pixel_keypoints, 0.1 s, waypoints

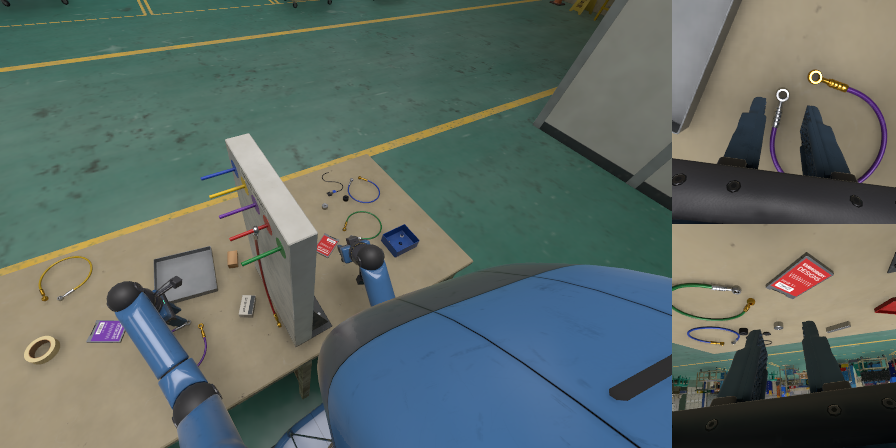R 36 81 1061, -27 -6 96, -93 29 -24, 34. L -489 287 936, 12 49 87, 62 65 -45, 34. Base. Camera 1022, 8 -63 -78

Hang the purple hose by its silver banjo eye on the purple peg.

R521540500 L317624514341653507335632508 B500501500
